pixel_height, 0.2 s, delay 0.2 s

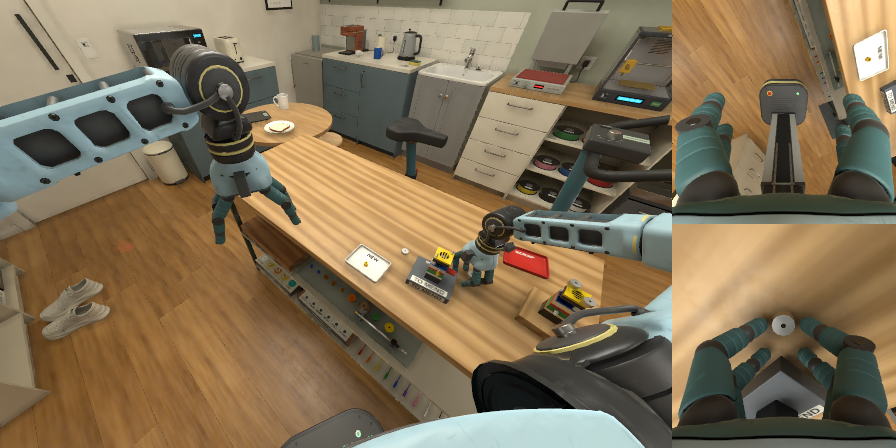R 384 592 368, 0 100 0, 19 0 -98, 31, tips 18 -24 131, 19 23 131, -19 23 131, -19 -23 131. L -143 295 297, 0 100 0, 94 0 35, 112, tips 19 66 131, 19 -66 131, -19 -66 131, -19 66 131. Base. Camera 607, 0 71 70, 100 0 0

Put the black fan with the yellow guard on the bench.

R470264069500506500521t500490500i500511500m500511500r500489500 B500500500
